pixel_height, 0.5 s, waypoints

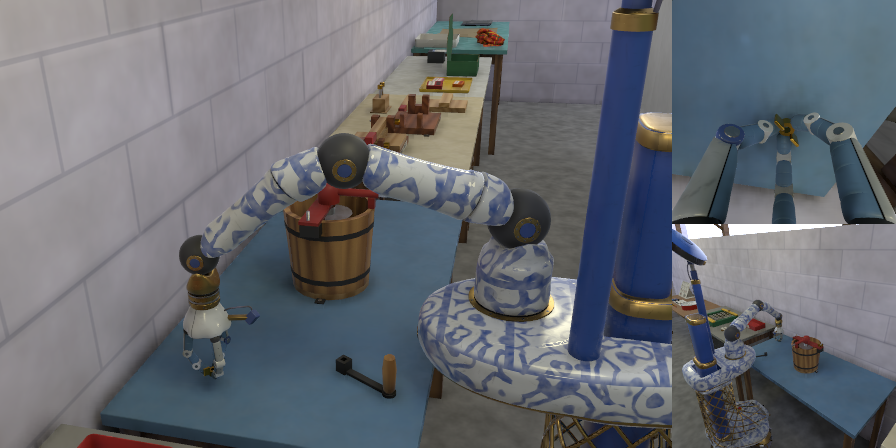R -266 781 1095, 0 100 0, -48 0 -88, 12, tips 0 -12 146, 16 9 146, -10 6 146. Base. Camera 814, -1 40 92, 100 2 0

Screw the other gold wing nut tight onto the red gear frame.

R225309137500545500488t500511494i481491490m514491491 B500500500
